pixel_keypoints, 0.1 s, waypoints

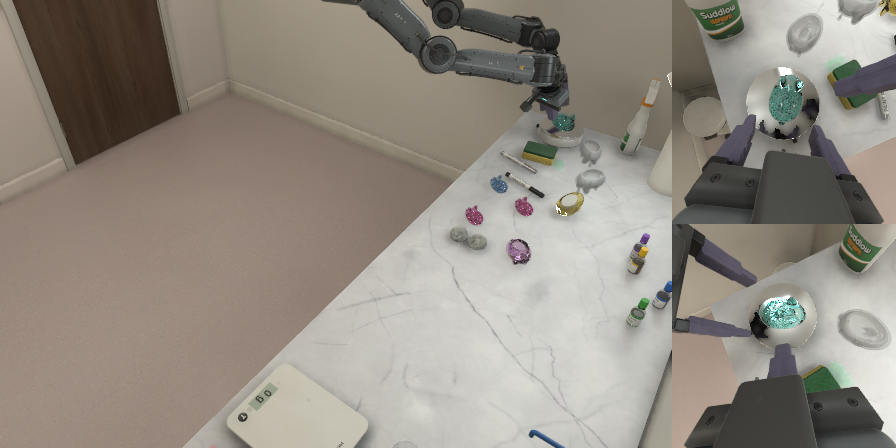R 687 -346 1659, 42 44 80, 60 52 -60, 0. L 726 -397 1741, 21 97 16, -92 25 -31, 77. Base. Camera 928, 0 -76 -65

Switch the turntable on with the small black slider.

R711310515712343514717347514 L705266504701324513712319512 B501500499
